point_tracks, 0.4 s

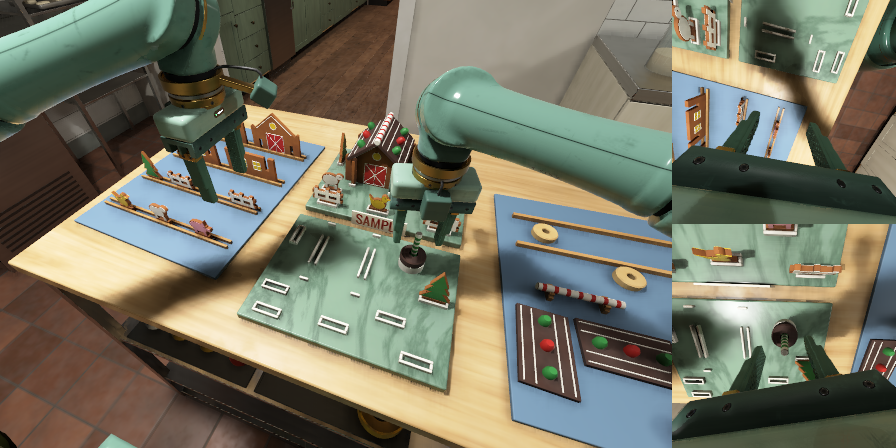R 131 18 490, 0 69 72, 100 6 -6, 55. L -166 -67 459, 0 70 71, -36 66 -66, 66. Base. Head 20 46. Camera 458, 0 -70 -72
0: (435.2, 173.2, 0.404)
1: (393.6, 232.7, 0.492)
2: (441.3, 235.8, 0.488)
10: (198.3, 97.5, 0.373)
11: (205.4, 195.0, 0.430)
12: (239.6, 162.2, 0.487)
base: (0.000, 0.000, 0.000)
head: (0.352, 0.800)

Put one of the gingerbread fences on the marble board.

0: (450.3, 121.3, 0.352)
1: (400.9, 198.4, 0.440)
2: (454.3, 201.5, 0.436)
10: (152.3, 85.4, 0.431)
11: (162.8, 173.1, 0.489)
12: (199.8, 144.7, 0.547)
